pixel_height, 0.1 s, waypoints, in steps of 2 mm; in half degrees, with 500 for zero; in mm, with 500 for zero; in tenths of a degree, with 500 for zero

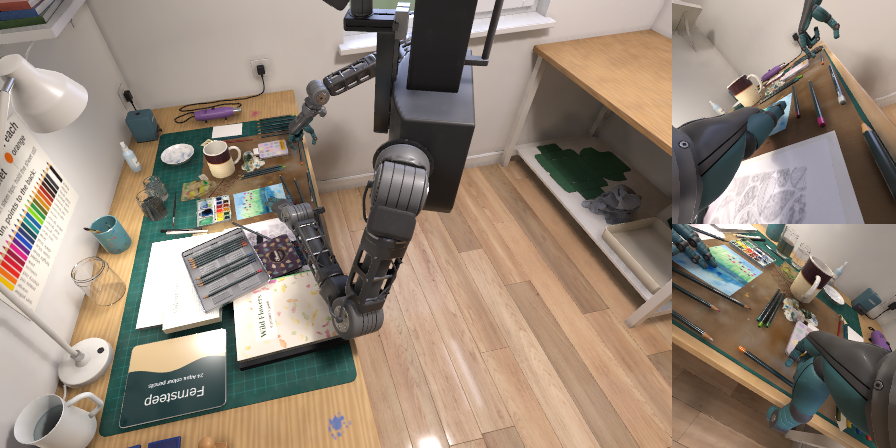R -171 894 1231, 13 99 3, -97 13 -20, 45, tips 15 6 121, 15 88 122, 6 43 74, -10 41 66. L -218 952 875, -14 97 21, 55 26 -80, 20, tips 55 -104 75, 23 -133 108, 5 -146 110, -15 -135 108. Base. Camera 1678, -3 75 67, 100 5 0

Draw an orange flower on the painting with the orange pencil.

R303144391499501501501t500500500i500500501m500500500r500500499 L287223357495500496486t500500500i500510507m500501501r500503502 B501500500
